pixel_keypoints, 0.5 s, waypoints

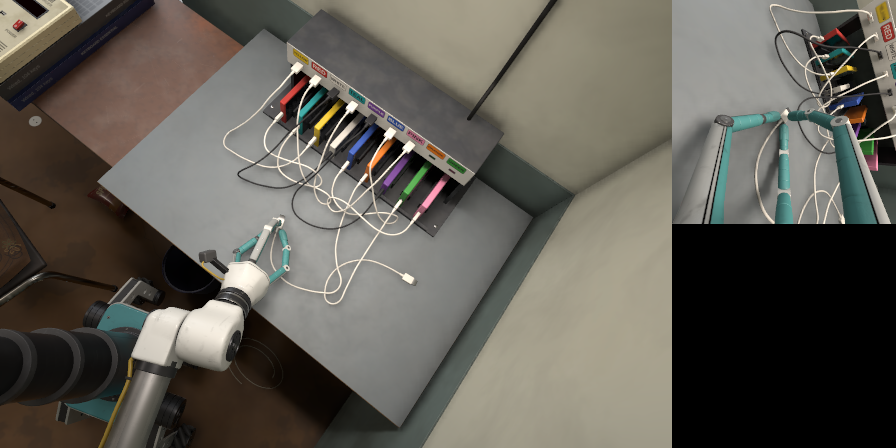R -124 12 856, 22 -57 79, 94 -9 -33, 14, tips 0 -13 199, 11 7 199, -12 7 199. Base. Camera 841, 8 -31 -95

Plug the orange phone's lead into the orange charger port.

R418564501435508498443507504t500506498i493496497m508495497 B500500500
